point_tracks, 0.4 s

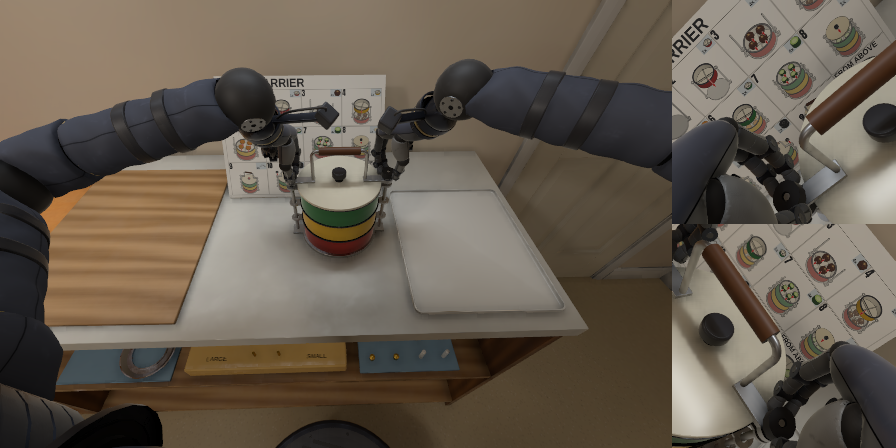R 106 -108 569, 0 67 74, -46 -65 60, 17, tips 7 31 123, 24 61 125, 7 64 126, -10 40 60, -21 40 54. L -94 -101 565, -1 67 74, -5 74 -67, 16, tips 21 -32 124, 24 -63 125, 4 -62 123, -10 -40 59, -21 -40 53. Base. Head 12 48. Camera 1385, 0 -67 -74
0: (396.5, 114.0, 0.481)
1: (392.2, 175.4, 0.558)
2: (381.9, 165.7, 0.580)
3: (0.007, 0.031, 0.123)
4: (0.024, 0.061, 0.125)
5: (0.007, 0.064, 0.126)
6: (-0.010, 0.040, 0.060)
7: (-0.021, 0.040, 0.054)
10: (280.5, 116.9, 0.476)
11: (287.2, 178.8, 0.553)
12: (290.1, 168.0, 0.577)
13: (0.021, -0.032, 0.124)
14: (0.024, -0.063, 0.125)
15: (0.004, -0.062, 0.123)
16: (-0.010, -0.040, 0.059)
17: (-0.021, -0.040, 0.053)
base: (0.000, 0.000, 0.000)
head: (0.210, 0.836)

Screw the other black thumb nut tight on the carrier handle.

0: (397.8, 113.3, 0.481)
1: (388.4, 173.0, 0.563)
2: (387.2, 166.5, 0.577)
3: (0.023, 0.048, 0.118)
4: (0.022, 0.052, 0.122)
5: (0.005, 0.052, 0.121)
6: (-0.010, 0.041, 0.057)
7: (-0.021, 0.041, 0.052)
10: (280.8, 115.9, 0.476)
11: (286.3, 174.9, 0.559)
12: (292.3, 169.7, 0.571)
13: (0.015, -0.063, 0.109)
14: (0.021, -0.047, 0.118)
15: (0.006, -0.051, 0.119)
16: (-0.010, -0.041, 0.057)
17: (-0.021, -0.041, 0.052)
